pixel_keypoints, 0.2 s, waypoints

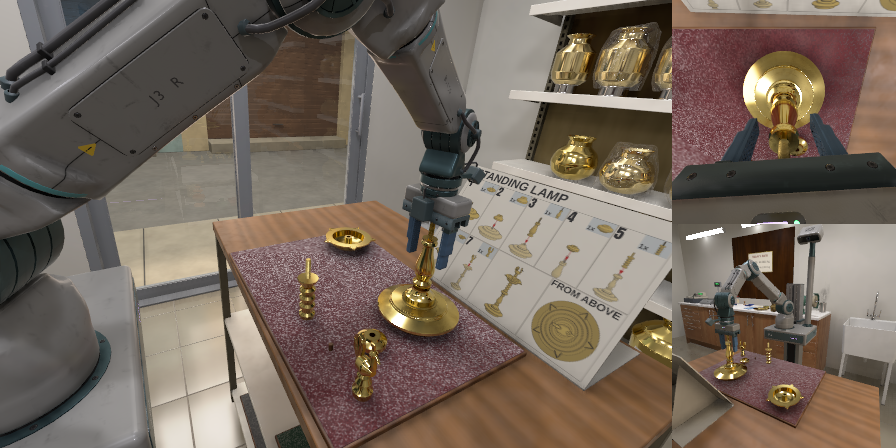R 168 55 626, -6 92 40, 56 36 -75, 62. Camera 447, 6 -92 -40

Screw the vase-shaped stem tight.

R600451500580535477597550525
